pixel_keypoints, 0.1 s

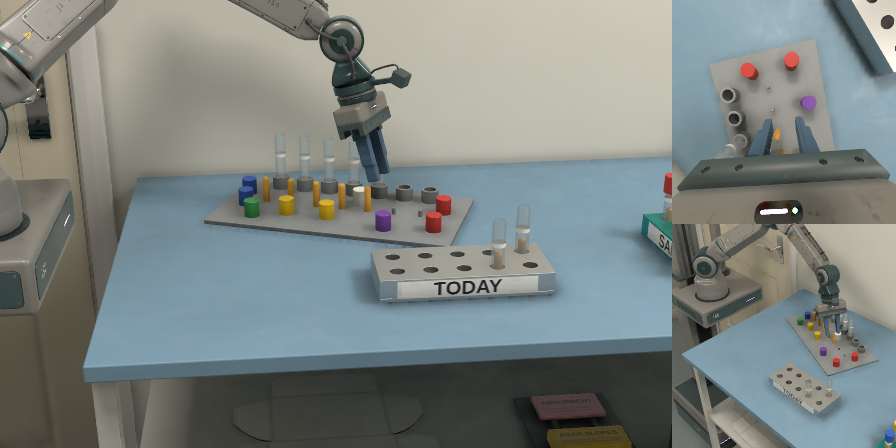R 69 -89 1686, 27 93 26, -42 36 -84, 32. Base. Camera 1492, -1 -93 -38

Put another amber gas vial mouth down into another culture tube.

R514322517537417516526431517 B500500500
